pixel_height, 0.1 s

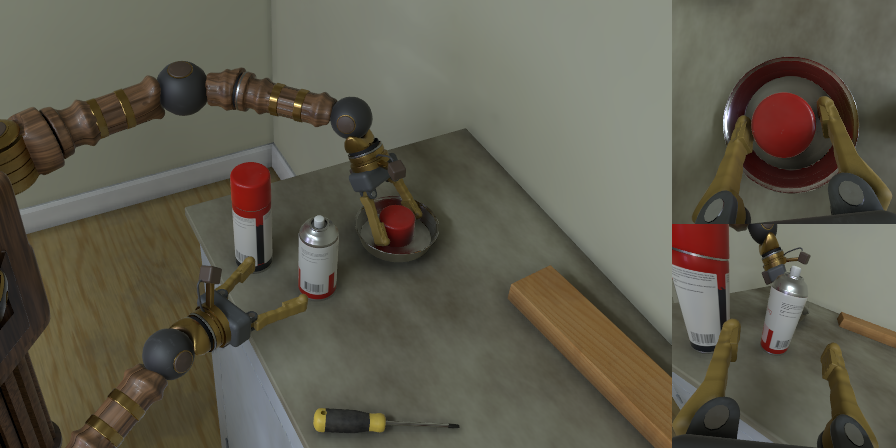R -61 981 881, 67 10 74, 74 -1 -67, 100. L 147 1031 1077, 43 82 -38, -66 0 -76, 79. Camera 1071, 3 69 72, 100 -4 0

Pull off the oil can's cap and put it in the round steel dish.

R273284090 L397223040500500500503
